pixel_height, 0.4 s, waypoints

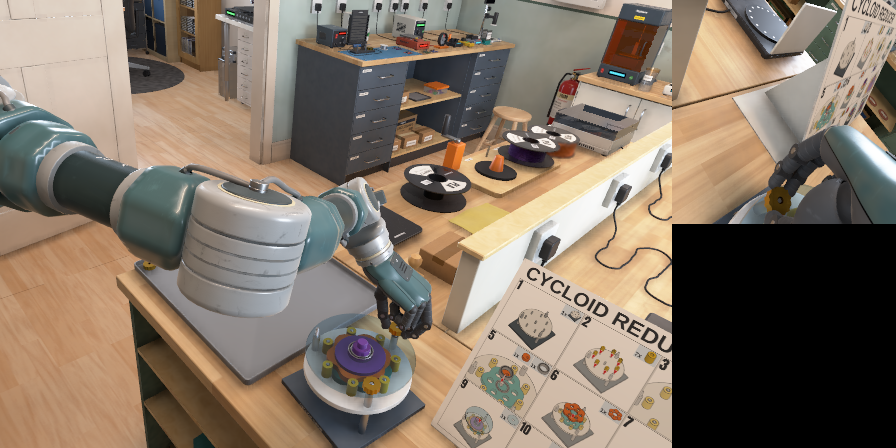R 163 538 610, 0 100 0, 94 0 -34, 17, tips 14 30 124, 24 62 125, 6 63 125, -10 40 62, -21 39 57. Base. Camera 659, 6 51 86, 99 -12 0

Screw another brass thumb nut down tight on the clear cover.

R398324122499612500485t504520494i498489496m500490496r500500496l500501496 B500500500
